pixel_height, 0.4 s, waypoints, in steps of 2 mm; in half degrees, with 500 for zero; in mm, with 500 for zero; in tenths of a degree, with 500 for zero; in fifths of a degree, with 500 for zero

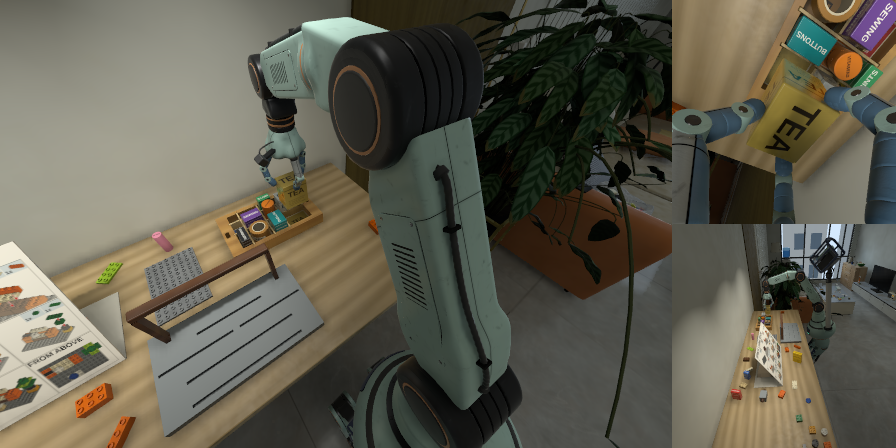R -121 405 513, 0 100 -1, -58 1 82, 64, tips 0 -27 146, 41 23 146, -40 23 146. Base. Head -36 49. Camera 1529, 0 75 66, 100 0 0

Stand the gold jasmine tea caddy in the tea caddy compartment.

R293191542502499501485t500506498i487496498m513496498 B500500500 E500500
